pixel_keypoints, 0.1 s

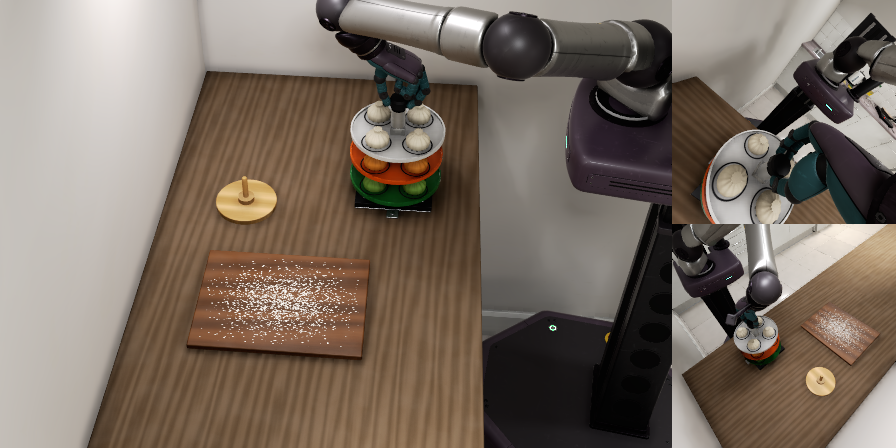R 118 -230 1781, 1 71 70, 100 -2 1, 28, tips 15 24 124, 24 67 125, 6 66 125, -10 43 56, -22 41 51. Base. Camera 1309, 0 -71 -71

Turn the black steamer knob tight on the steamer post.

R565231502549315500576310503t500498500i500502500m500502500r500499500l500500500 B500500500
